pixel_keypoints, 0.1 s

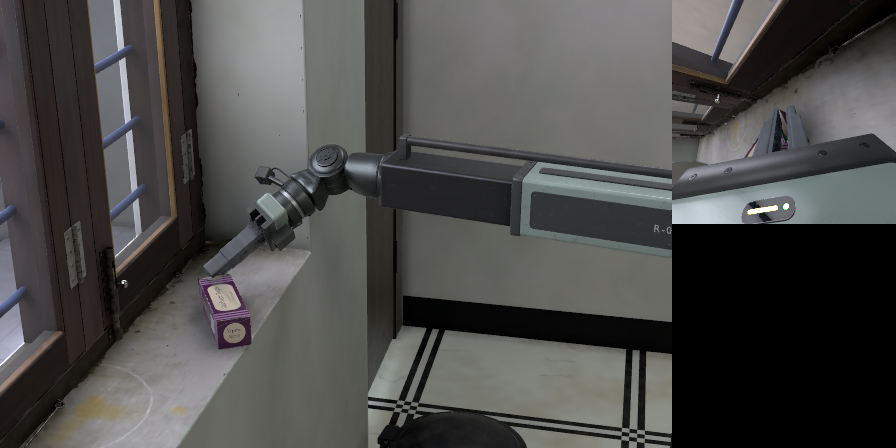R -197 74 1810, -74 64 -19, 5 35 94, 10. Camera 820, -2 -92 -39

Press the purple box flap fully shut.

R435497496378563497381572497
